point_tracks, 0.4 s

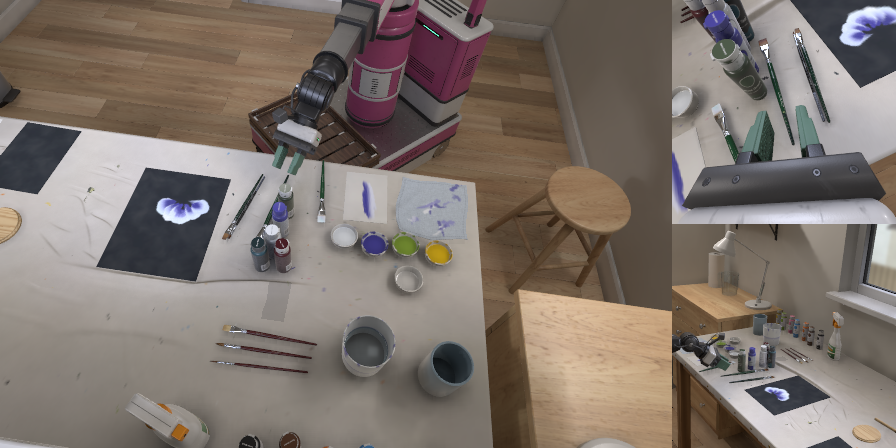R -119 -137 981, -39 92 8, -90 -40 19, 30. Camera 819, 6 -54 -84
0: (304.2, 117.8, 0.972)
1: (293.9, 169.2, 0.976)
2: (275.5, 161.3, 0.986)

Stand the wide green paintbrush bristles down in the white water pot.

0: (298.5, 136.4, 0.980)
1: (289.0, 187.4, 0.989)
2: (270.9, 179.4, 0.998)
